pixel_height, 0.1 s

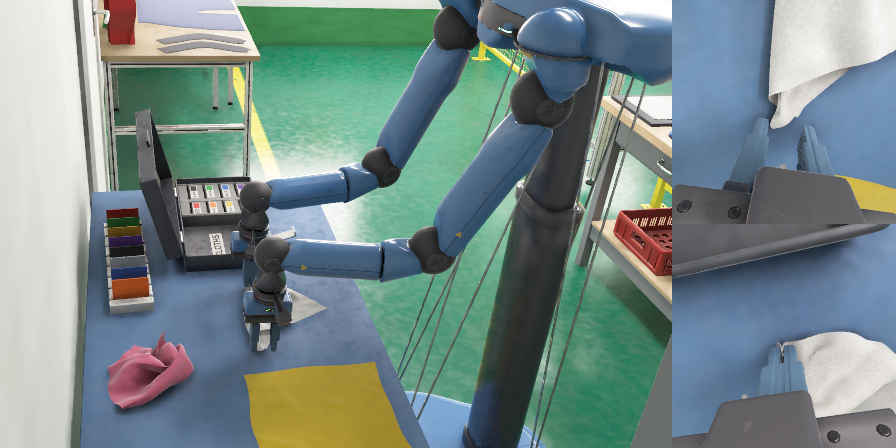R -123 1074 1571, -5 100 -1, 97 5 22, 2. L -69 1073 1333, -5 100 0, 97 5 22, 31. Base. Camera 1102, 4 50 87, 100 -8 0

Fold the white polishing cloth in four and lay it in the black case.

R248279028500500500501 L263340041
